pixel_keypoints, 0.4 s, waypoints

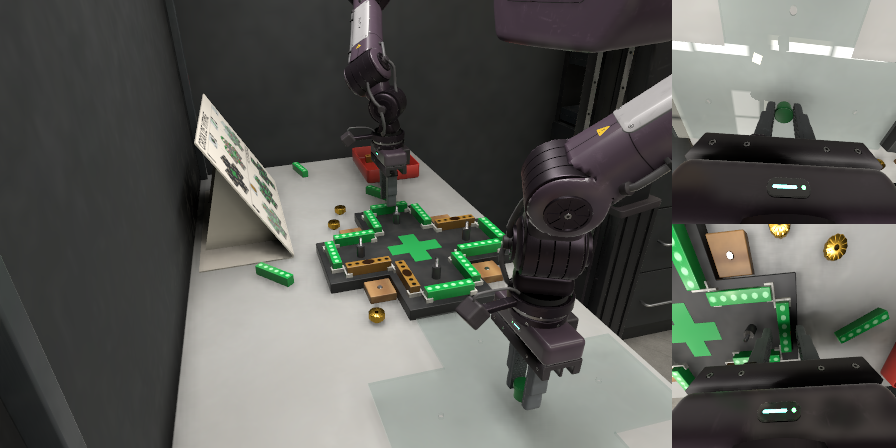R 118 -61 1071, 6 88 47, -21 -45 87, 34. L 236 207 596, 5 89 46, -21 -44 87, 25. Base. Camera 511, -6 -88 -46

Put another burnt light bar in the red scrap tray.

R546370425551460428542445431 L699628498681732482689750518 B500500500
